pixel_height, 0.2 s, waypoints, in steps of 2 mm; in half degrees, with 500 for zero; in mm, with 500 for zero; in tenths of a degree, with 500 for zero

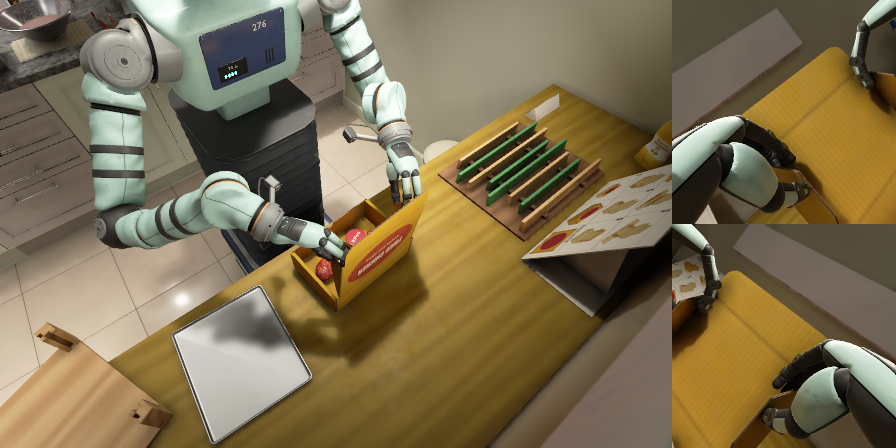R -15 525 300, 53 84 -10, 73 -51 -44, 21, tips 10 23 104, 17 55 105, 4 56 105. L 109 524 408, 3 84 -54, -35 52 78, 22, tips 14 -23 104, 18 -57 106, 3 -57 105. Base. Camera 1445, -2 82 57, 100 3 0

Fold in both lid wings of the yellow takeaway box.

R333254464495492506503t503498501i500503500m500503500 L402200464506509494509t502505500i500496499m500494500 B500500500
